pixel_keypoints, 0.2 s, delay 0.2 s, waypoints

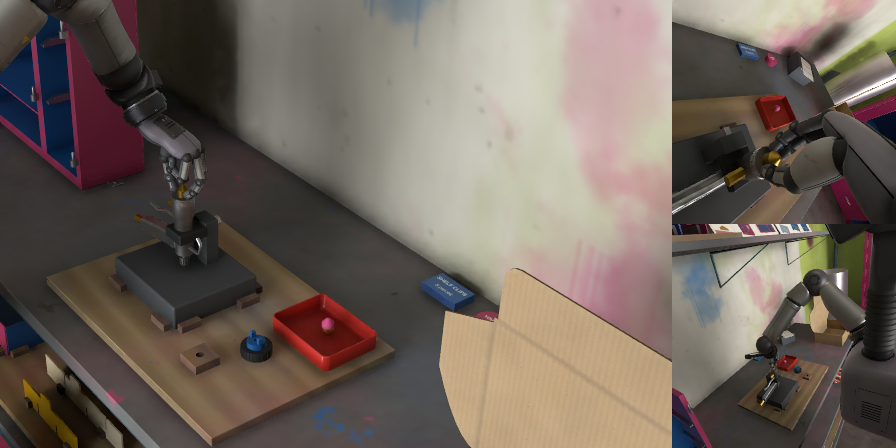R -223 -54 1643, -4 86 51, 90 25 -35, 14, tips 13 24 105, 20 50 105, 5 50 106, -8 36 47. Base. Camera 1003, 4 -86 -51

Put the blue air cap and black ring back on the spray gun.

R346333500331437503365451497t500490500i500514500m500515500r500498505 B500500500
